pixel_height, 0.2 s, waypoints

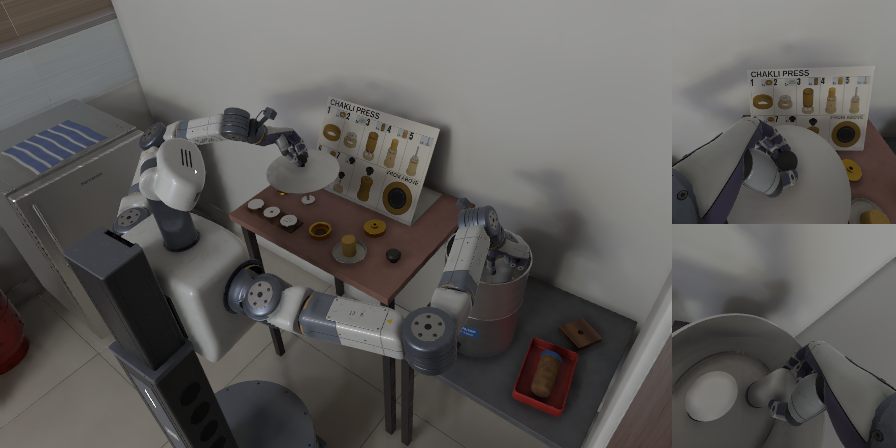R 346 930 882, -1 100 1, 96 1 29, 26, tips 15 18 124, 16 75 125, 6 44 64, -9 41 57, -21 41 52. L -169 778 1215, 51 84 -19, -35 0 -94, 25, tips 16 -26 124, 21 -67 125, 4 -65 126, -12 -57 121, -28 -62 110. Base. Camera 1210, -6 65 76, 100 8 0

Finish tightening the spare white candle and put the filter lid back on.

R503266280499554500485t502516497i502482496m500501499r499501499l500500500 L299157433500500500485t502475492i499517494m501507497r500501499 B500500500
